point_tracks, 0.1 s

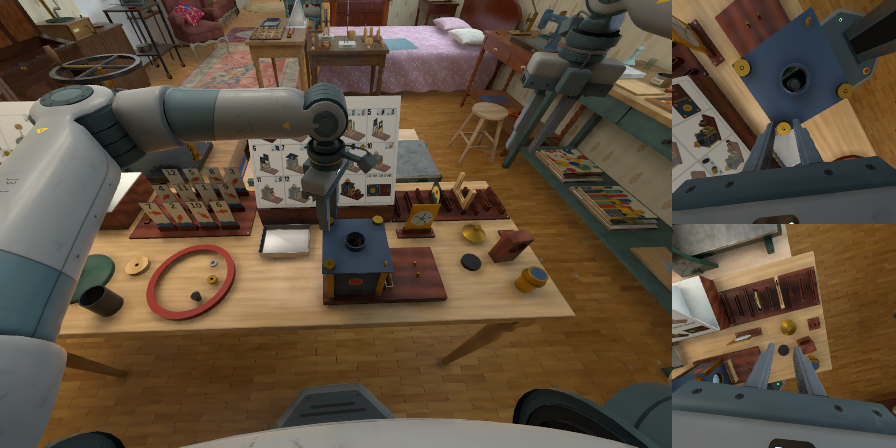R 417 -177 543, 0 65 76, 94 26 -23, 34. L -18 -11 585, 0 64 76, -38 71 -60, 34. Base. Camera 609, 0 -65 -76
0: (559.1, 86.0, 0.452)
1: (508.2, 141.6, 0.549)
2: (535.2, 146.2, 0.537)
10: (326.2, 179.7, 0.493)
11: (322.9, 226.5, 0.569)
12: (331.8, 211.0, 0.601)
base: (0.000, 0.000, 0.000)

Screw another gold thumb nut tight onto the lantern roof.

0: (558.9, 86.0, 0.452)
1: (508.1, 141.6, 0.549)
2: (535.1, 146.1, 0.537)
10: (326.2, 179.5, 0.494)
11: (325.8, 221.4, 0.579)
12: (329.0, 215.6, 0.591)
